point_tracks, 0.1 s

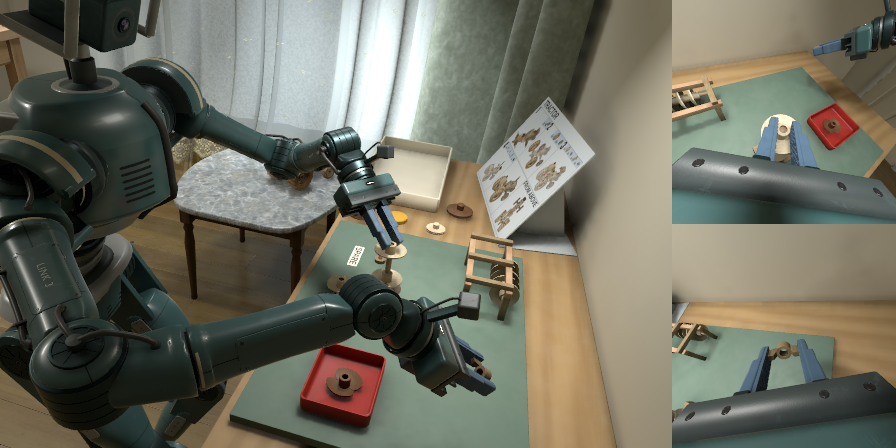R 191 198 698, 73 50 47, 11 59 -80, 37. L 97 29 928, 42 86 -30, -83 23 -51, 17. Base. Camera 1527, 7 -85 -51
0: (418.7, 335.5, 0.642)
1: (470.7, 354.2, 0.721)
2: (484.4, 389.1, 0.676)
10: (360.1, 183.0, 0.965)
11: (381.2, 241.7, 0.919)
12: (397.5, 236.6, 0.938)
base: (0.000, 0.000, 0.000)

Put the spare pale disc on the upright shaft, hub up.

0: (418.6, 335.8, 0.642)
1: (471.8, 357.3, 0.717)
2: (483.1, 386.2, 0.680)
10: (361.6, 184.6, 0.962)
11: (385.6, 243.2, 0.924)
12: (394.4, 240.5, 0.934)
